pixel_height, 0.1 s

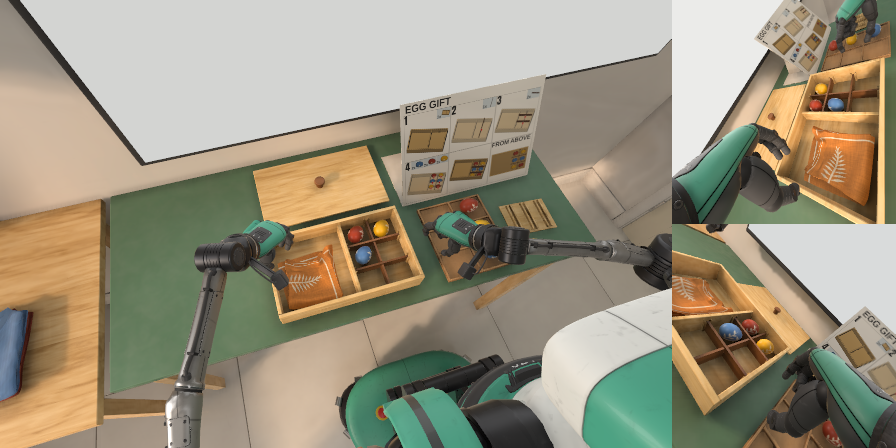R 260 804 365, -9 99 9, -62 -12 77, 32, tips 15 14 124, 15 79 126, 7 44 74, -10 41 65, -21 39 59. L -125 736 301, 0 100 0, -46 0 -89, 42, tips 15 -18 124, 24 -75 125, 7 -75 125, -10 -40 66, -21 -39 60. Base. Camera 909, 1 89 46, 100 -1 0

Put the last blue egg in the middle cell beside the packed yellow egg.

R456240104498514498501t500499499i500500500m500500500r500500500l500500500 L277254172500500500501t500500500r500500500l500500500 B500500500
